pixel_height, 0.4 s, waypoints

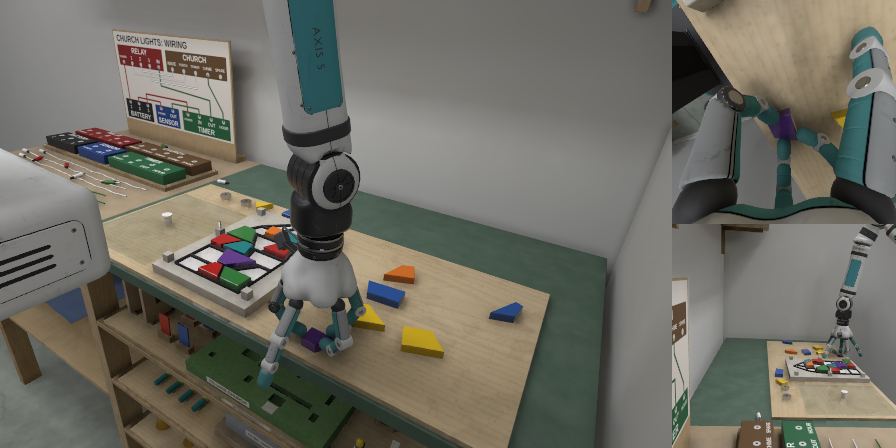R -8 419 471, -1 100 0, 95 1 -31, 30, tips 0 -22 132, 100 -33 139, 14 19 133, -14 19 132, -100 -32 139. Base. Camera 438, 2 44 90, 100 -5 0

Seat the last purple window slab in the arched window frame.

R313314054500489499485t500502499i497501502m498498499r502498499l502500501 B500500500
